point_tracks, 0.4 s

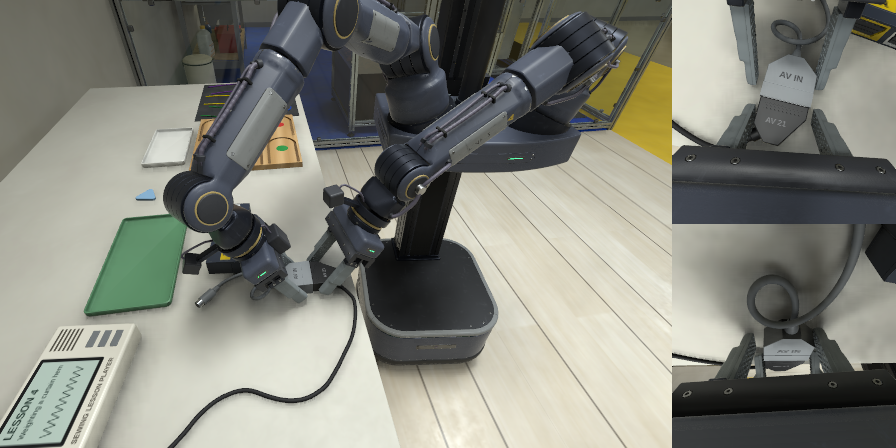R -74 94 610, 45 55 70, -35 -61 71, 65. L -27 85 626, -58 73 35, -34 -61 71, 63. Camera 1284, 2 -76 -64
0: (248.1, 241.9, 0.526)
1: (298.5, 296.8, 0.580)
2: (285.5, 260.8, 0.640)
10: (361.1, 221.1, 0.584)
11: (312.7, 255.5, 0.655)
12: (327.5, 289.0, 0.596)

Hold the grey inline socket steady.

0: (243.4, 237.4, 0.518)
1: (295.0, 293.7, 0.572)
2: (282.0, 257.6, 0.632)
10: (365.5, 216.2, 0.581)
11: (316.3, 251.1, 0.652)
12: (331.5, 284.4, 0.594)
